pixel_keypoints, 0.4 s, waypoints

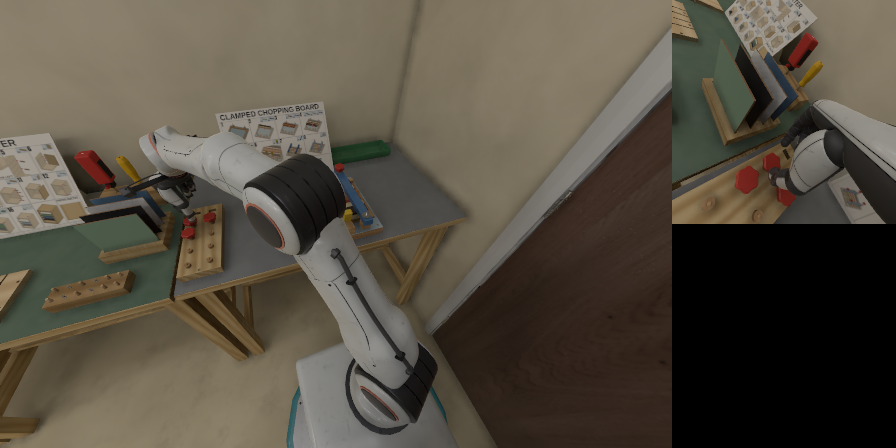R -492 -38 730, -1 68 74, -80 -45 40, 27, tips 21 33 177, 21 101 178, 9 61 105, -14 57 94, -30 56 84. Base. Head -19 47. Camera 595, 0 -68 -73

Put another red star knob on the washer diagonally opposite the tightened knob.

R334448519356494520350487514t500505500i500495500m500500500r500500499l500500500 B500500500
